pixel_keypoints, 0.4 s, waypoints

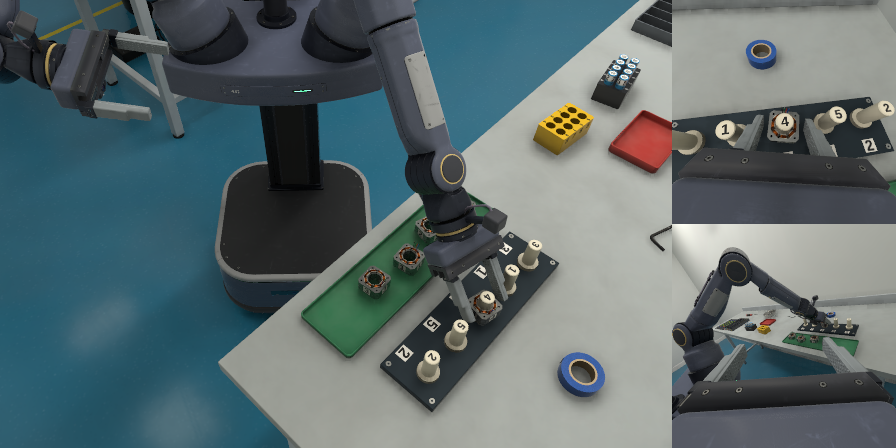R -268 -210 805, 99 12 7, -8 90 -43, 110. L 229 123 860, 38 90 23, -83 44 -34, 58. Camera 795, 0 -62 -78

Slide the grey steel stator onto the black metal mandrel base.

R232266500325233500305338500 L613452459620580459659544461
